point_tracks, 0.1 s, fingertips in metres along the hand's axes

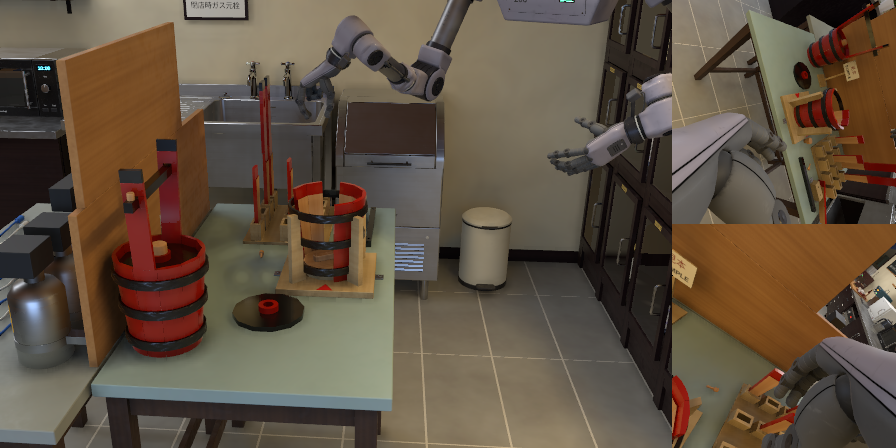R -49 -287 1858, 6 90 42, -98 -4 22, 36, tips 14 21 124, 23 72 126, 5 72 126, -11 40 66, -27 38 59. L 543 -199 1690, -59 -22 78, 57 -80 20, 96, tips 15 12 123, 26 -105 124, 5 -106 125, -16 -106 122, -40 -102 103. Base. Camera 795, 0 -93 -37
0: (312.7, 65.8, 1.807)
1: (326.7, 112.0, 1.852)
2: (305.7, 112.0, 1.864)
3 thumb: (0.014, 0.021, 0.124)
4 index: (0.023, 0.072, 0.126)
5 middle: (0.005, 0.072, 0.126)
6 ring: (-0.011, 0.040, 0.066)
7 little: (-0.027, 0.038, 0.059)
10: (611.0, 145.1, 1.596)
11: (578.0, 119.4, 1.701)
12: (553.4, 157.7, 1.678)
13 thumb: (0.015, 0.012, 0.123)
14 index: (0.026, -0.105, 0.124)
15 middle: (0.005, -0.106, 0.125)
16 ring: (-0.016, -0.106, 0.122)
17 little: (-0.040, -0.102, 0.103)
base: (0.000, 0.000, 0.000)

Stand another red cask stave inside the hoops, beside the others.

0: (323.6, 76.3, 1.845)
1: (336.4, 121.2, 1.892)
2: (316.8, 120.6, 1.906)
3 thumb: (0.015, 0.022, 0.124)
5 middle: (0.005, 0.071, 0.125)
10: (611.0, 145.1, 1.596)
11: (578.0, 119.4, 1.702)
12: (553.4, 157.7, 1.678)
